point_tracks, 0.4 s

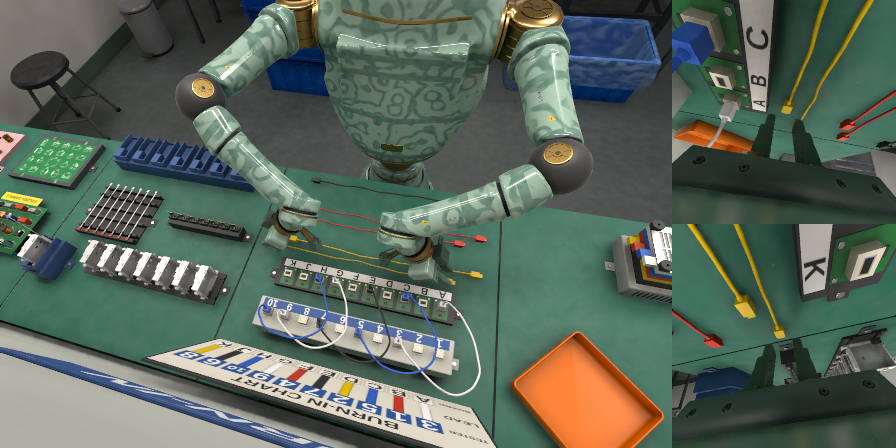R -174 35 901, -48 31 82, -28 84 -47, 25. L 257 120 805, 64 52 57, 27 -84 47, 25. Base. Camera 818, -9 -51 -86
0: (284.7, 222.0, 0.802)
1: (271.4, 228.9, 0.912)
2: (264.9, 243.8, 0.890)
10: (419.6, 249.9, 0.737)
11: (446.5, 265.7, 0.816)
12: (444.2, 283.5, 0.795)
base: (0.000, 0.000, 0.000)

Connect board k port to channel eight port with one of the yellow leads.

0: (284.9, 222.0, 0.805)
1: (271.3, 229.9, 0.913)
2: (265.7, 242.9, 0.895)
10: (419.9, 250.2, 0.740)
11: (446.5, 267.3, 0.817)
12: (444.5, 282.7, 0.799)
